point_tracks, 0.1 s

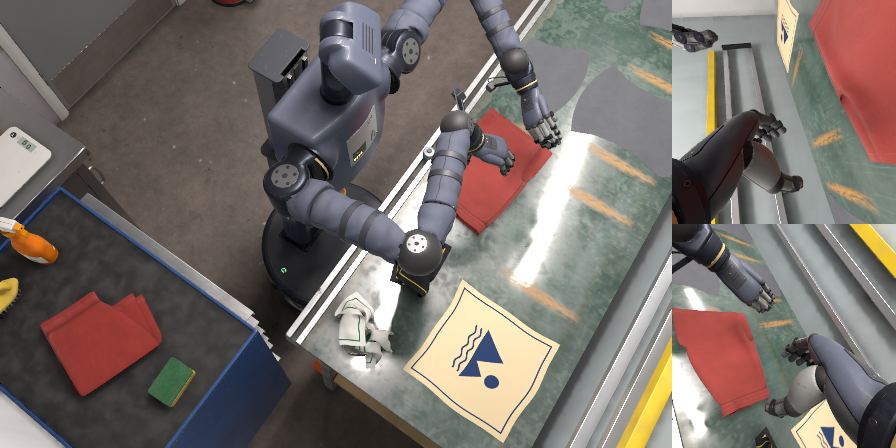R 373 -158 1489, 1 38 93, 100 -3 0, 72, tips 15 3 124, 21 91 125, 4 91 125, -12 91 122, -27 91 108. L 592 -254 1624, 79 43 43, 26 -88 40, 73, tips 15 -3 124, 21 -91 125, 4 -91 125, -13 -91 122, -27 -89 109. Base. Camera 1581, -2 -38 -92
0: (494.4, 136.0, 1.378)
1: (464.7, 160.9, 1.489)
2: (501.3, 159.9, 1.489)
3: (0.015, 0.003, 0.124)
4: (0.021, 0.091, 0.125)
5: (0.004, 0.091, 0.125)
6: (-0.012, 0.091, 0.122)
7: (-0.027, 0.091, 0.108)
10: (521.7, 108.2, 1.572)
11: (552.1, 117.1, 1.643)
12: (548.1, 144.7, 1.606)
13: (0.015, -0.003, 0.124)
14: (0.021, -0.091, 0.125)
15: (0.004, -0.091, 0.125)
16: (-0.013, -0.091, 0.122)
17: (-0.027, -0.089, 0.109)
base: (0.000, 0.000, 0.000)

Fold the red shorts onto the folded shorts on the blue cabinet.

0: (494.2, 136.0, 1.378)
1: (464.5, 160.9, 1.489)
2: (501.1, 159.9, 1.489)
7: (-0.028, 0.093, 0.108)
10: (515.6, 117.9, 1.591)
11: (547.9, 125.8, 1.656)
12: (539.7, 154.3, 1.631)
17: (-0.027, -0.092, 0.108)
